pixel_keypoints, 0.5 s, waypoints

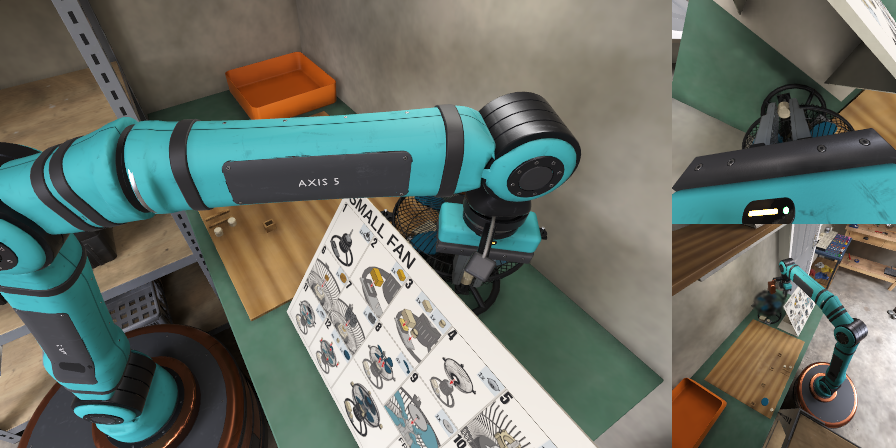R 189 74 523, 5 67 75, -98 -12 17, 17. Base. Camera 637, -5 -67 -74

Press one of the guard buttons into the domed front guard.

R649496513635580514620577508 B500500500
